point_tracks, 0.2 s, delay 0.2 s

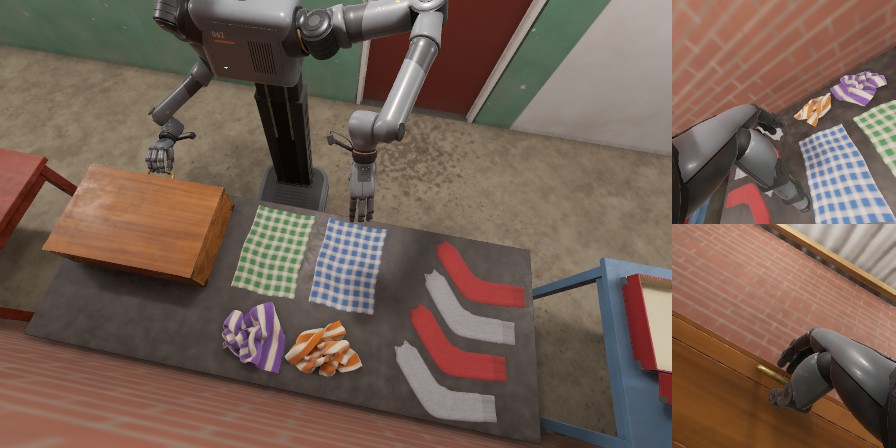R -685 -216 1260, 2 100 7, -6 7 -100, 34, tips 17 21 124, 26 72 125, 6 72 124, -15 72 121. L 56 -70 921, -2 39 92, -3 -92 39, 96, tips 17 13 122, 29 -106 123, 6 -107 125, -18 -107 121. Base. Camera 1999, 3 -39 -92
0: (161.9, 138.4, 1.252)
1: (167.7, 169.6, 1.287)
2: (159.5, 168.2, 1.233)
3: (0.017, 0.021, 0.124)
4: (0.026, 0.072, 0.125)
5: (0.006, 0.072, 0.124)
6: (-0.015, 0.072, 0.121)
10: (357.9, 177.4, 0.810)
11: (353.2, 181.7, 0.943)
12: (355.4, 217.0, 0.898)
13: (0.017, 0.013, 0.122)
14: (0.029, -0.106, 0.123)
15: (0.006, -0.107, 0.125)
16: (-0.018, -0.107, 0.121)
base: (0.000, 0.000, 0.000)

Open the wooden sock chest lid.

0: (162.1, 139.9, 1.252)
1: (167.8, 171.0, 1.288)
2: (159.7, 169.7, 1.234)
4: (0.026, 0.072, 0.124)
5: (0.006, 0.072, 0.125)
6: (-0.015, 0.073, 0.121)
10: (357.9, 177.4, 0.810)
11: (353.1, 181.6, 0.943)
12: (355.4, 217.0, 0.898)
